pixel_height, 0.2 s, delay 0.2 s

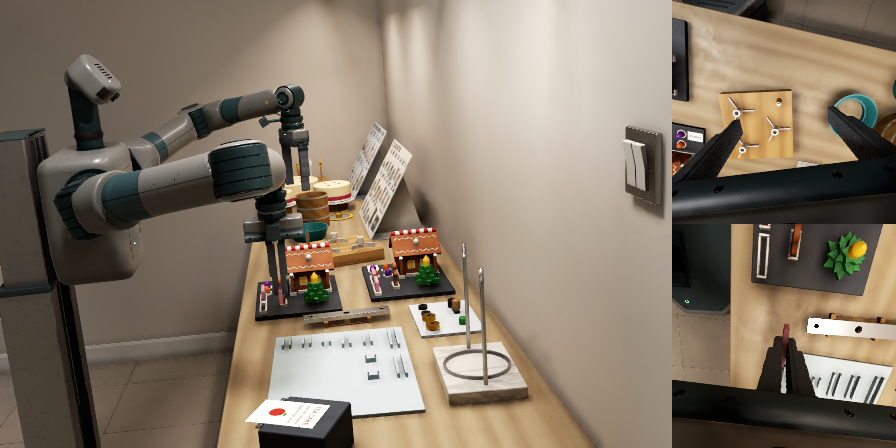R -171 539 1685, 1 100 -1, 100 -1 4, 6. L -151 418 2323, 0 100 0, -40 0 92, 128. Base. Camera 643, -2 23 97, 100 8 0

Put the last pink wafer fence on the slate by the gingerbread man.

R266282092501497501499 L296183225 B500500500
